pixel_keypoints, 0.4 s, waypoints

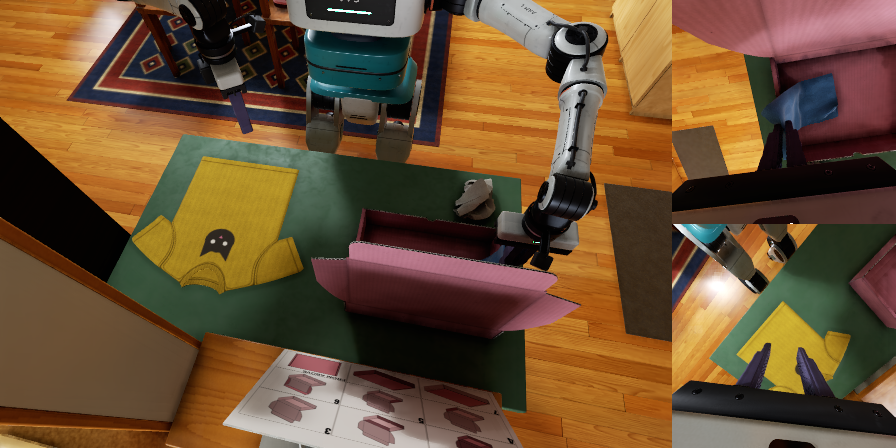R -208 -235 865, 5 49 87, 38 80 -47, 48. L 365 85 822, 5 49 87, -98 -16 14, 7. Base. Camera 903, -5 -49 -87

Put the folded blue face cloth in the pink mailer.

R391276500 L607542592614576568629575555
